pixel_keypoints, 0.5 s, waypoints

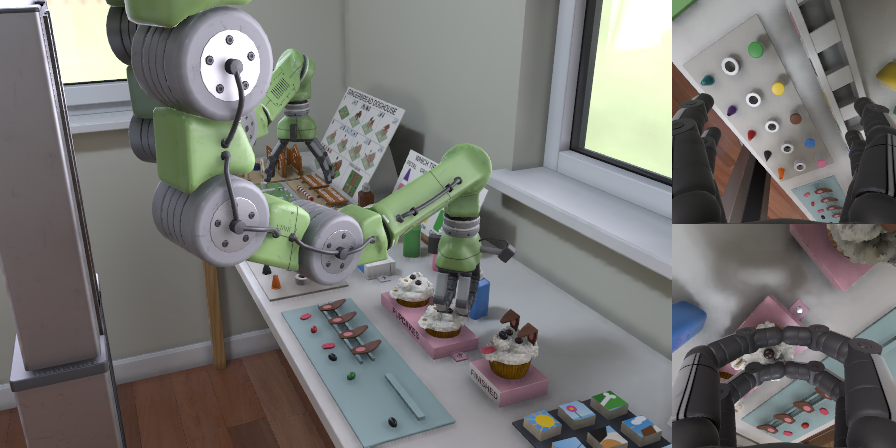R 209 150 1124, 3 93 38, -40 36 -85, 0, tips 18 -7 131, 18 6 130, -18 7 131, -18 -6 130. L -88 -117 1564, 2 93 37, 99 4 -15, 126, tips 18 74 147, 18 -74 147, -18 -74 147, -18 74 147. Base. Camera 639, -2 -93 -37

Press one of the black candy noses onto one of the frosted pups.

R591570419596664426581677418t500490500i500511500m500511500r500489500 L461354499492428499434425499 B500500500
